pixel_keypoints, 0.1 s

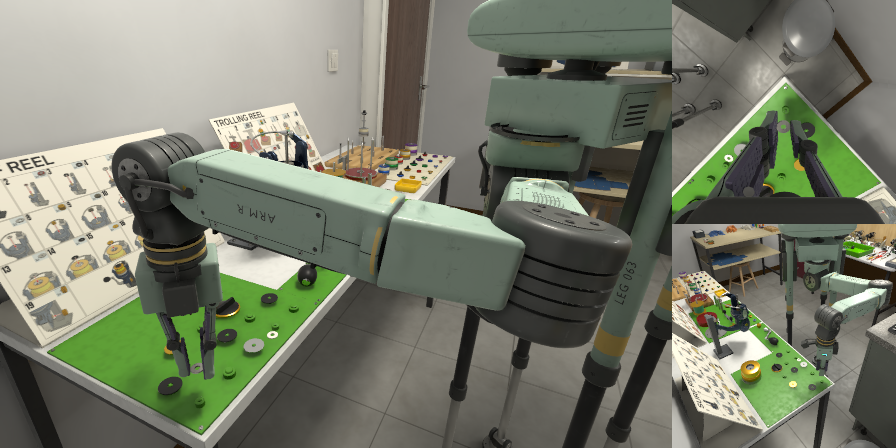R -178 170 497, -1 91 41, -95 12 -30, 16. Base. Camera 431, 1 -91 -41

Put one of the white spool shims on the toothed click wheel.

R359519545383637539359645543 B500500500
